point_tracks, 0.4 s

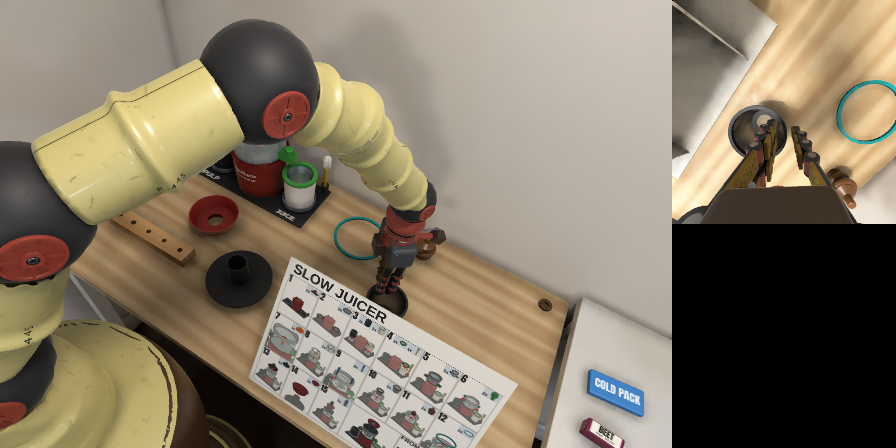R 106 129 962, -10 63 77, -15 -78 61, 24. Base. Camera 904, 9 -62 -78
0: (393.3, 249.5, 0.869)
1: (384.5, 288.9, 0.948)
2: (380.3, 272.0, 0.975)
base: (0.000, 0.000, 0.000)

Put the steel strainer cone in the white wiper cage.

0: (393.2, 249.4, 0.869)
1: (383.2, 284.1, 0.956)
2: (381.3, 276.4, 0.968)
